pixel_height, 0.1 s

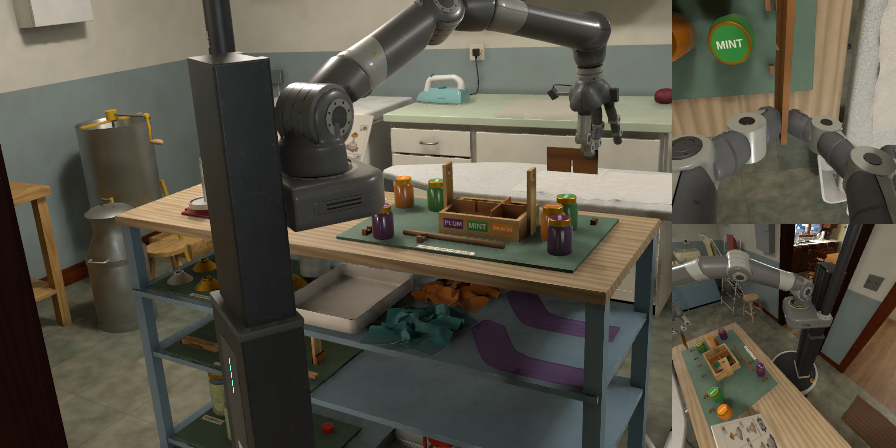R 589 441 1787, 7 99 9, 62 -12 78, 0, tips 0 -13 175, 30 95 177, 0 9 178, -30 95 177. Base. Camera 645, -2 31 95, 100 8 0

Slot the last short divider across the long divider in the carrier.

R579134240500516501500t500518491i500500500m500470483r500500500 B500500500
